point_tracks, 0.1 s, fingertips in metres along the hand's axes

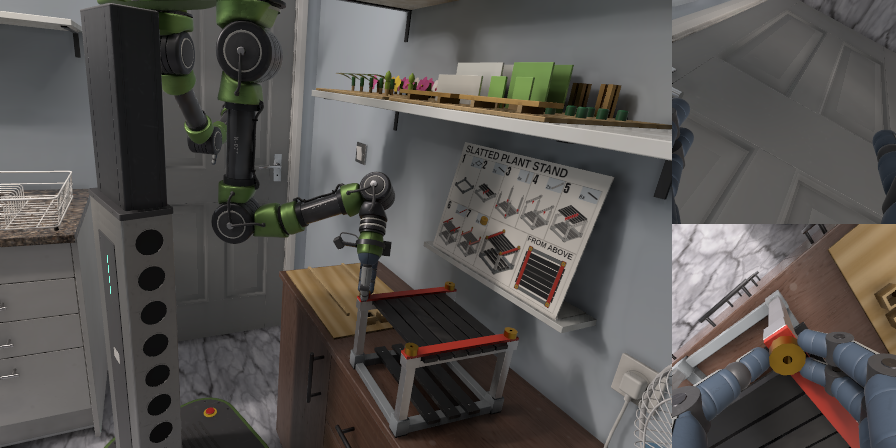R 69 158 996, -7 92 39, 16 -38 91, 19, tips 0 -18 145, 12 18 146, -12 18 147. L -497 -315 1948, -6 68 73, -76 45 -47, 126, tips 0 75 145, 12 -74 147, -12 -74 147. Base. Camera 1471, 8 -94 -32
0: (369.5, 244.2, 0.949)
1: (363.5, 294.4, 0.978)
2: (365.2, 285.7, 1.014)
3 thumb: (0.000, -0.018, 0.145)
4 index: (0.012, 0.018, 0.146)
5 middle: (-0.012, 0.018, 0.147)
10: (223.7, 132.8, 1.860)
11: (213.0, 160.5, 1.914)
12: (240.9, 148.8, 1.983)
13 thumb: (0.000, 0.075, 0.145)
14 index: (0.012, -0.074, 0.147)
15 middle: (-0.012, -0.074, 0.147)
base: (0.000, 0.000, 0.000)

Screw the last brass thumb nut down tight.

0: (370.3, 244.3, 0.949)
1: (364.8, 295.3, 0.975)
2: (364.7, 285.0, 1.017)
3 thumb: (0.000, -0.022, 0.144)
4 index: (0.012, 0.020, 0.146)
5 middle: (-0.012, 0.022, 0.146)
10: (223.5, 132.8, 1.860)
11: (212.8, 160.5, 1.914)
12: (240.8, 148.8, 1.983)
